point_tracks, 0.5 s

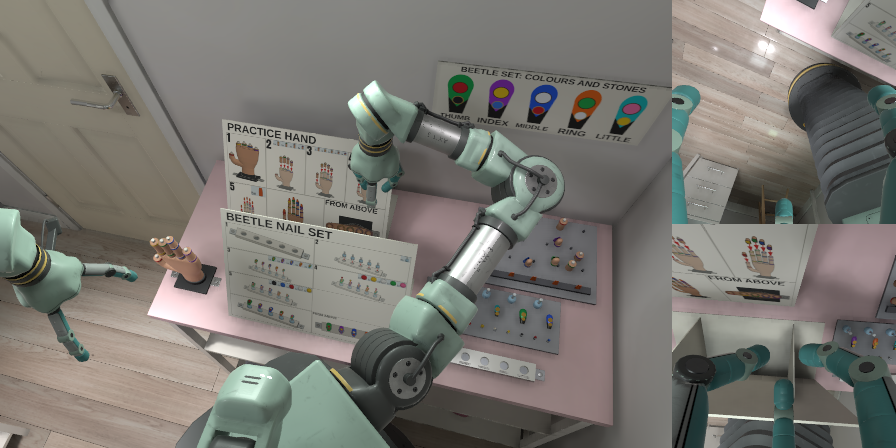R 79 -69 1022, 6 49 87, 76 54 -36, 29, tips 0 -22 146, 20 12 147, -20 11 147. L -413 136 829, 8 49 87, 77 -58 25, 142, tips 0 82 147, 71 -41 147, -71 -41 147. Base. Camera 1149, -8 -49 -87
0: (374.3, 153.4, 0.918)
1: (364.2, 183.1, 1.031)
2: (383.2, 195.7, 1.014)
3: (0.000, -0.022, 0.146)
4: (0.020, 0.012, 0.147)
5: (-0.020, 0.011, 0.147)
10: (42.8, 275.9, 0.725)
11: (128.5, 275.3, 0.850)
12: (40.2, 336.1, 0.808)
13: (0.000, 0.082, 0.147)
14: (0.071, -0.041, 0.147)
15: (-0.071, -0.041, 0.147)
base: (0.000, 0.000, 0.000)

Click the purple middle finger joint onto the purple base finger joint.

0: (458.9, 160.6, 0.950)
1: (439.5, 190.8, 1.061)
2: (461.7, 199.3, 1.047)
4: (0.020, 0.011, 0.146)
5: (-0.020, 0.011, 0.146)
10: (42.6, 276.1, 0.725)
11: (128.4, 275.3, 0.850)
12: (40.1, 336.2, 0.808)
